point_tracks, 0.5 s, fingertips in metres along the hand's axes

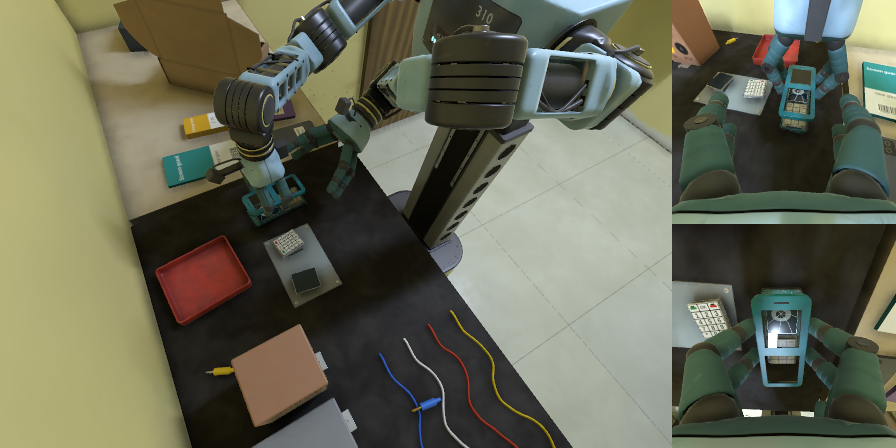R -136 -57 651, -4 50 87, -54 -74 40, 46, tips 19 -33 130, 19 29 131, -19 29 131, -19 -33 131. L -43 -108 645, -69 72 6, -67 -66 34, 112, tips 19 65 132, 19 -65 132, -19 -64 132, -19 65 132. Base. Camera 597, 4 -49 -87
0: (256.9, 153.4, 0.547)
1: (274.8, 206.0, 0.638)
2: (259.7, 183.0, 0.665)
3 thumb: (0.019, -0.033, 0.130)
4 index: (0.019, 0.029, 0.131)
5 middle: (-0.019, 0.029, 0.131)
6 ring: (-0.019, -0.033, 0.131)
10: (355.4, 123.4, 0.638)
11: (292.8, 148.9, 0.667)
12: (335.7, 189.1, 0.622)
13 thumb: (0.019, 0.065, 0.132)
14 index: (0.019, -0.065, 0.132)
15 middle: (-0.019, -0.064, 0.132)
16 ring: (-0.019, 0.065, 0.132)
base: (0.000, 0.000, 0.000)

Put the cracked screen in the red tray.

0: (247.8, 134.3, 0.562)
1: (262.8, 186.6, 0.655)
2: (251.7, 169.7, 0.675)
3 thumb: (0.019, -0.002, 0.119)
4 index: (0.019, -0.016, 0.107)
5 middle: (-0.019, -0.016, 0.107)
6 ring: (-0.019, 0.013, 0.109)
10: (355.4, 123.5, 0.638)
11: (296.7, 152.6, 0.663)
12: (331.2, 185.1, 0.627)
13 thumb: (0.019, 0.050, 0.131)
14 index: (0.019, -0.050, 0.131)
15 middle: (-0.019, -0.049, 0.130)
16 ring: (-0.019, 0.049, 0.131)
